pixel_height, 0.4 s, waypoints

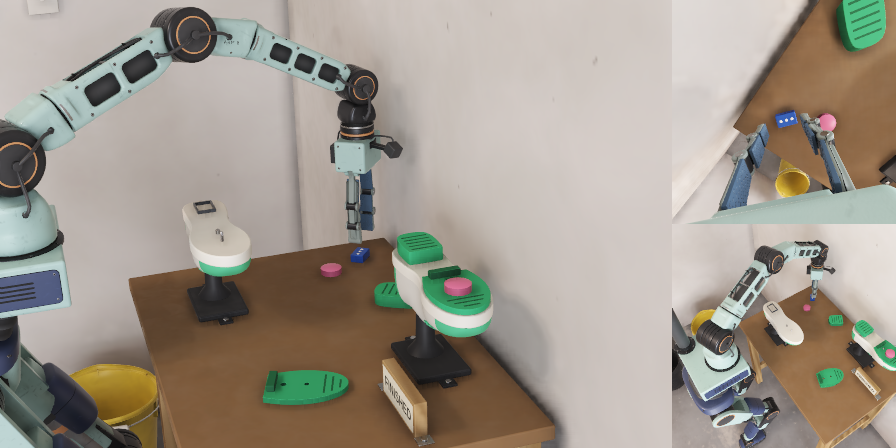R 10 809 2003, 0 100 -1, -36 -1 -93, 57. Camera 876, -2 37 93, 100 5 0

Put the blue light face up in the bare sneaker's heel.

R359243031500500500501
